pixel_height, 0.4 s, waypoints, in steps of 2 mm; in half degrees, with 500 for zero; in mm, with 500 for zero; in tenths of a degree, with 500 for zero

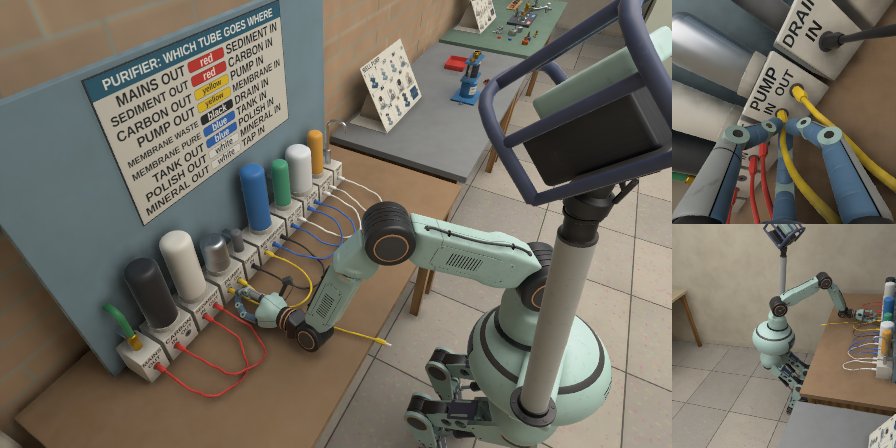R -259 925 704, -84 12 53, 10 99 -6, 3, tips 0 -10 147, 7 6 146, -7 6 146. Base. Camera 1766, 0 68 73, 100 0 0

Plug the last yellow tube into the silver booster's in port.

R240295421500500500515t500491499i509503500m491503500 B500500500
